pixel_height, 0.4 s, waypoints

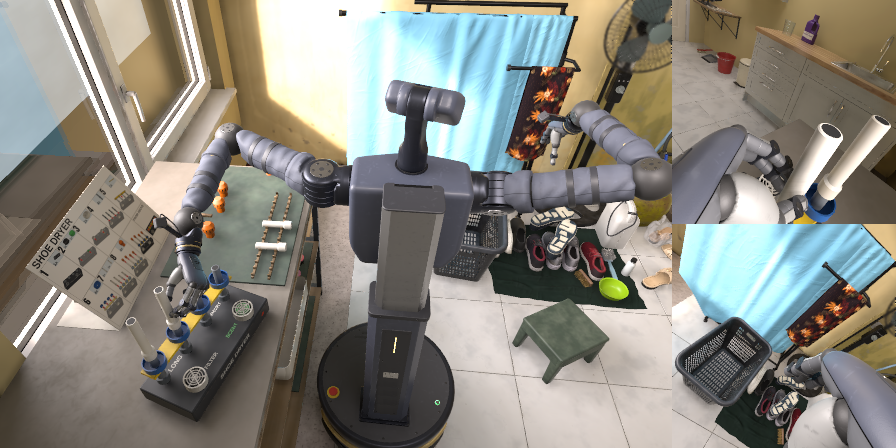R 671 853 1207, 0 100 0, 11 0 99, 96, tips 15 -12 123, 21 106 124, 4 106 125, -13 107 122, -28 104 102. L -401 888 631, -49 57 -66, -80 2 60, 14, tips 22 -33 123, 24 -62 125, 6 -61 126, -11 -43 56, -22 -42 51. Base. Camera 1113, -1 70 72, 100 1 0

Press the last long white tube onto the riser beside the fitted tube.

R548150261500500500500 L170309224500500500502t500502500i500498500m500498500r501500500l500500500 B500500500
